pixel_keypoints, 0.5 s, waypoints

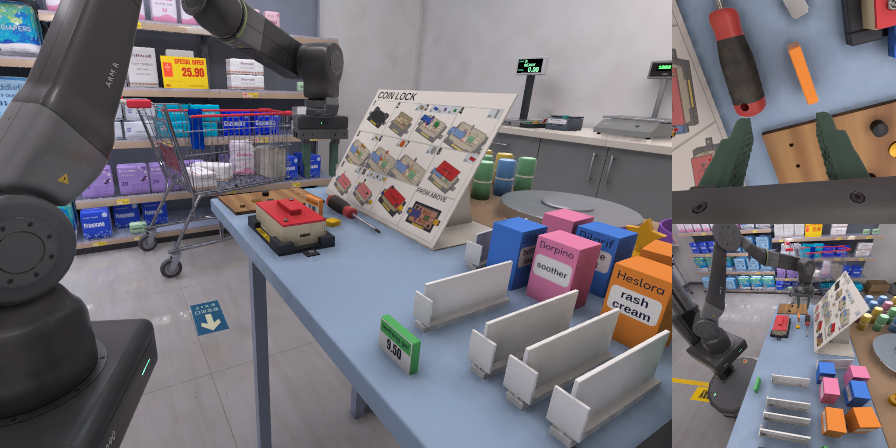R -36 -117 863, -3 94 33, -94 9 -34, 48. Base. Camera 266, 3 -94 -33

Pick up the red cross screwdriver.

R501344503512425508485429498 B500500500
